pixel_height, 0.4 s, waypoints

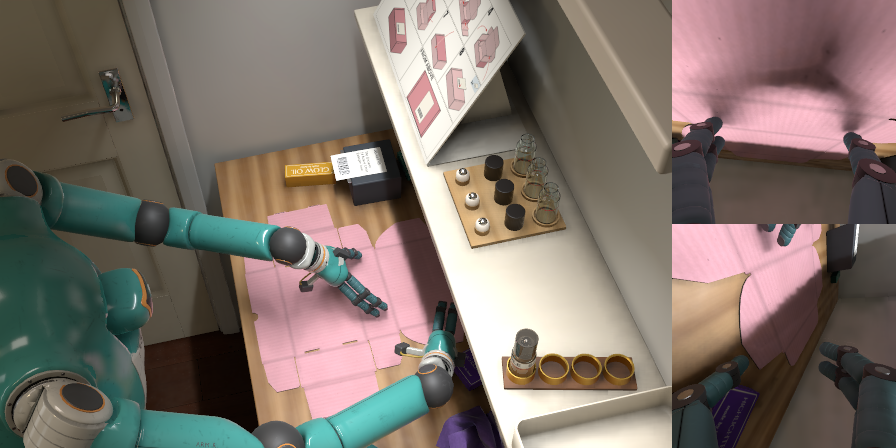R 122 1537 932, 18 56 81, 10 -83 55, 77, tips 0 -48 145, 12 46 146, -12 46 146. L -32 1569 1078, 62 77 15, -28 4 96, 126, tips 0 75 145, 12 -74 146, -12 -74 146. Base. Camera 1595, -5 79 62, 100 6 0

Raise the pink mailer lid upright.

R445330057500500500501i500501500m500501500 L366284009t500499500i500500500m500500500 B500500500
